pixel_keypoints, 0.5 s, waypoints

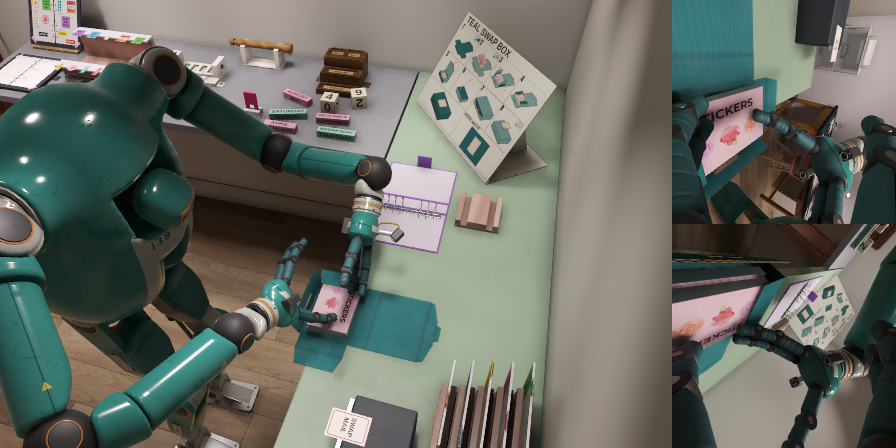R -42 115 1123, 57 -31 77, -41 -91 -6, 126, tips 0 -82 141, 12 81 143, -12 81 143. L 30 121 1102, -21 96 -18, -19 -22 -96, 126, tips 0 80 143, 12 -74 146, -12 -73 146. Base. Camera 989, -5 -68 -73

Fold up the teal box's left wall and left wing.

R441625504492637506464539503t500489494i500500500m500500500 L527509506509587504520600503t500500500i500491497m500490496 B500500500
